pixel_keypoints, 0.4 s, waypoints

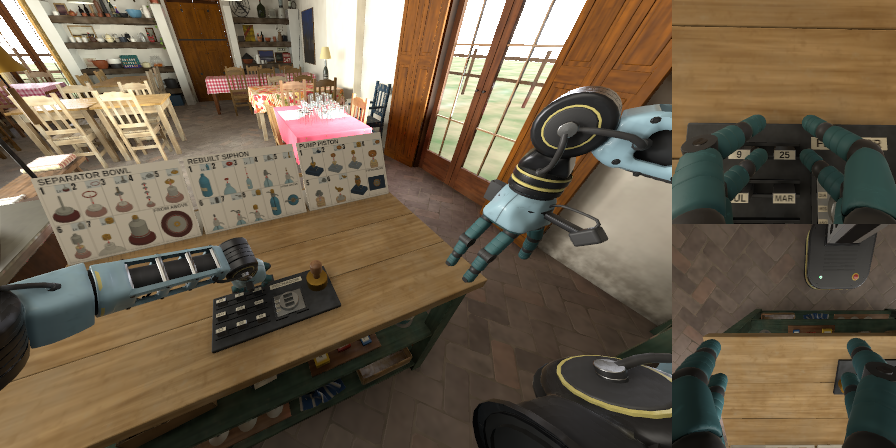R 269 56 392, 0 78 63, -93 24 -29, 112, tips 19 -66 131, 19 66 131, -19 66 131, -19 -66 131. L -241 165 659, -16 43 89, 93 -24 29, 32, tips 19 24 131, 19 -24 131, -19 -24 131, -19 24 131. Base. Camera 608, 0 -77 -63

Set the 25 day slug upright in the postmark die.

R688459499677531500623563500 L412573515428583512411591513t500500500i500500500m500500500r500500500 B500500500
